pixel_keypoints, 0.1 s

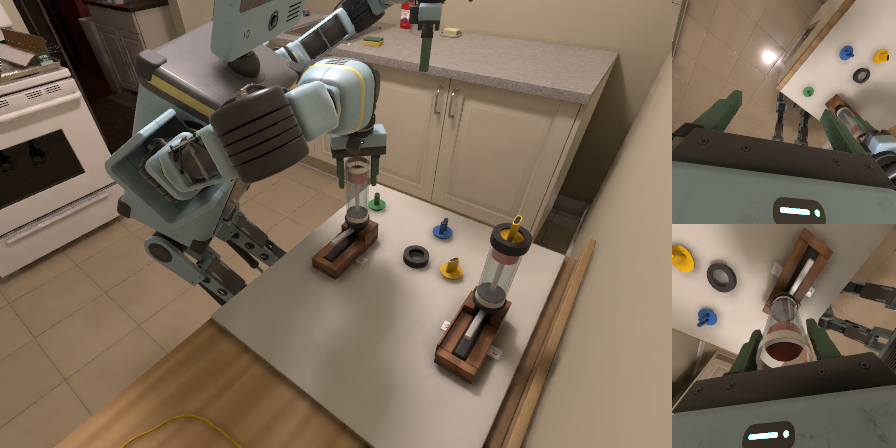R 48 -97 825, 3 77 64, -99 9 -5, 60. L 216 -403 900, 4 77 64, -21 63 -74, 110. Base. Camera 657, -4 -76 -64

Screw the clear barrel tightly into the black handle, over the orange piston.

R521360498536425518505444480 L594167500 B500500500
